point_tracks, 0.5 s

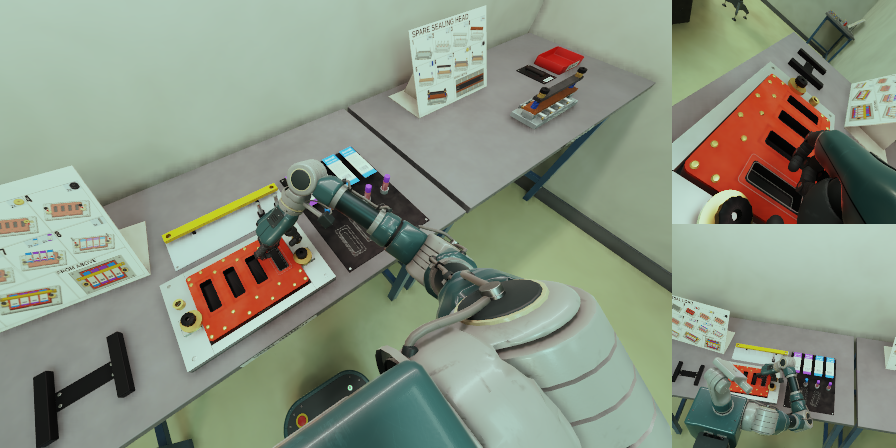R -143 70 682, -3 58 82, -82 46 -35, 31, tips 17 15 107, 16 77 107, 6 44 74, -10 40 67, -22 39 59. Base. Head -30 56. Camera 1540, 0 -56 -83
0: (271.8, 223.4, 0.584)
1: (288.4, 245.3, 0.691)
2: (270.7, 255.1, 0.673)
3: (0.017, 0.015, 0.107)
4: (0.016, 0.077, 0.107)
5: (0.006, 0.044, 0.074)
6: (-0.010, 0.040, 0.067)
7: (-0.022, 0.039, 0.059)
base: (0.000, 0.000, 0.000)
head: (-0.521, 0.979)

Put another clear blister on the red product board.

0: (318.4, 201.2, 0.596)
1: (328.2, 226.4, 0.702)
2: (311.7, 234.5, 0.687)
3: (0.016, 0.016, 0.106)
4: (0.016, 0.078, 0.107)
6: (-0.010, 0.040, 0.066)
base: (0.000, 0.000, 0.001)
head: (-0.518, 0.977)
